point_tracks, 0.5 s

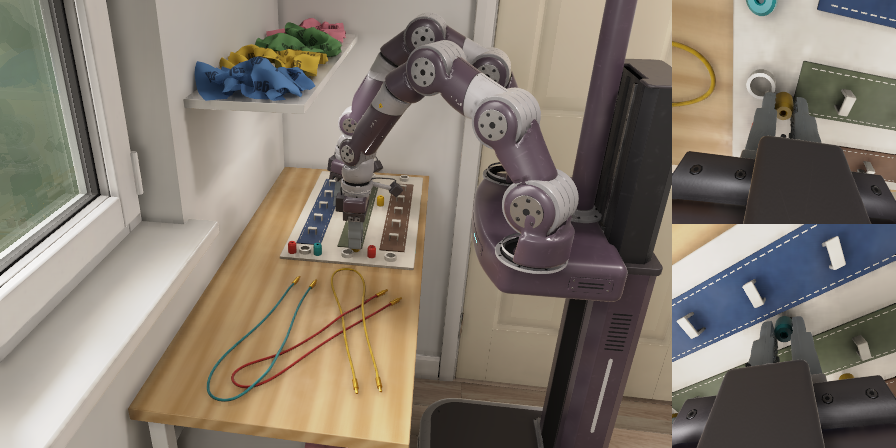R 14 -64 1614, -13 86 50, 42 -41 81, 18. L 46 39 1412, -1 89 45, 16 -44 88, 19. Base. Camera 713, 0 -89 -46
0: (346.3, 158.0, 1.554)
1: (337.3, 201.6, 1.598)
2: (343.1, 196.2, 1.629)
10: (355.8, 192.7, 1.358)
11: (355.7, 235.9, 1.429)
12: (353.5, 243.6, 1.395)
base: (0.000, 0.000, 0.000)

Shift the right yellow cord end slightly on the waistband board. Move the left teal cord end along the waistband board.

0: (351.2, 145.1, 1.550)
1: (343.5, 187.7, 1.604)
2: (347.0, 185.0, 1.620)
10: (356.7, 182.5, 1.340)
11: (353.6, 228.3, 1.403)
12: (352.4, 232.3, 1.386)
